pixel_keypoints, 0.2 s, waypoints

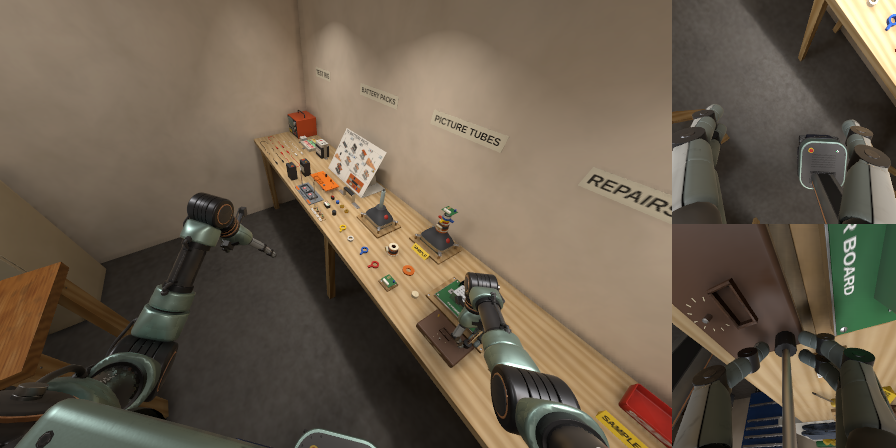R 434 390 749, 8 91 41, 98 -15 15, 32, tips 0 -25 146, 12 24 146, -12 24 147. L -270 82 713, 3 48 88, 98 15 -12, 126, tips 0 75 145, 12 -74 147, -12 -74 147. Base. Head 11 43. Camera 853, 0 -72 -69

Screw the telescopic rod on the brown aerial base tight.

R631639490626682490632668506t500500500i500500500m500500500 L397512500 B500500500
